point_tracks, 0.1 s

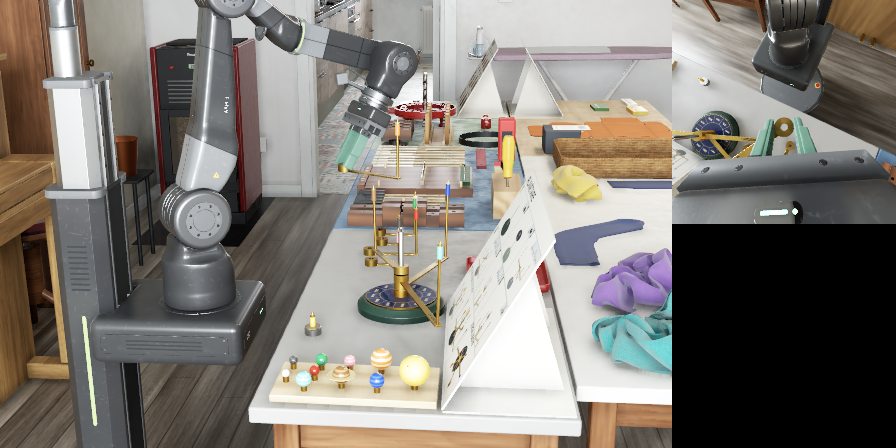R 19 -128 1929, -44 89 7, -39 -26 89, 27. Camera 1435, -2 -96 -28
0: (370.9, 106.7, 1.921)
1: (349.3, 162.4, 1.908)
2: (340.1, 157.8, 1.950)

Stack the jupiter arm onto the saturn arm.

0: (378.4, 107.1, 1.886)
1: (352.2, 162.3, 1.886)
2: (347.8, 158.7, 1.918)
